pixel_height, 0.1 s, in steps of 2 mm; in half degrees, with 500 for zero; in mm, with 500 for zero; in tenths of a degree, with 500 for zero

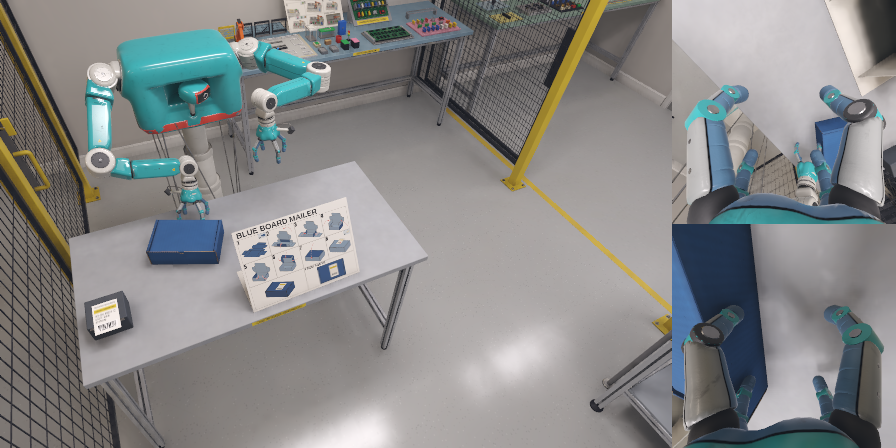R -506 1294 1204, 1 94 -35, 68 25 69, 110, tips 0 -61 123, 61 0 123, 0 62 123, -61 0 123. L -192 1033 1297, 5 99 -11, 60 -12 -79, 99, tips 0 56 123, 56 0 123, 0 -56 123, -57 0 123. Base. Camera 2185, 4 74 68, 100 -5 0

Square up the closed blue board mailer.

R189223446500493500501t500500500i500500500m500499501r500500500 L270153576500500500501t500500500i500500500m500500500r500500500 B500500500
